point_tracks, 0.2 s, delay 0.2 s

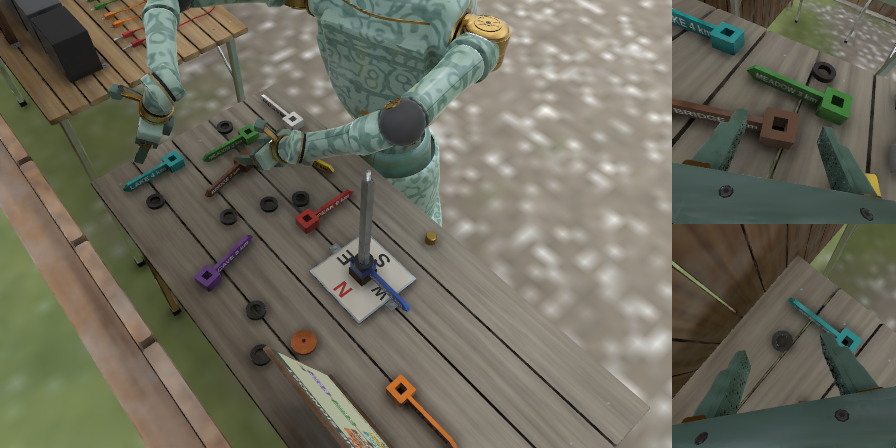R -444 -182 1299, -47 45 76, -2 -87 49, 68. L -217 -191 1469, -66 -8 75, 60 -65 46, 68. Base. Camera 1871, -1 -58 -81
0: (152.9, 112.7, 1.207)
1: (138.6, 159.5, 1.277)
2: (144.2, 128.7, 1.320)
10: (278.5, 148.3, 1.379)
11: (262.5, 139.4, 1.489)
12: (239.9, 159.5, 1.448)
base: (0.000, 0.000, 0.000)

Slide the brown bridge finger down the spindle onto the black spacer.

0: (152.8, 112.9, 1.207)
1: (138.5, 159.7, 1.277)
2: (144.1, 128.9, 1.321)
10: (275.7, 160.4, 1.429)
11: (260.5, 151.1, 1.539)
12: (238.5, 170.8, 1.498)
